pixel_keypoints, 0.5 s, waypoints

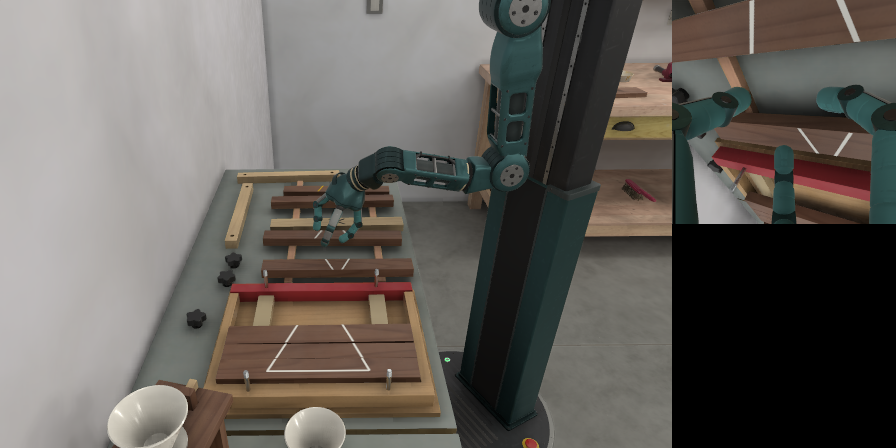R -17 25 1236, -37 84 41, 70 54 -47, 62, tips 0 -39 152, 34 19 153, -34 20 152. Base. Camera 739, -1 -86 -52

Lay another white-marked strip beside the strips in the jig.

R498438540481491547510509549t500500500i501500500m501500500 B500500500
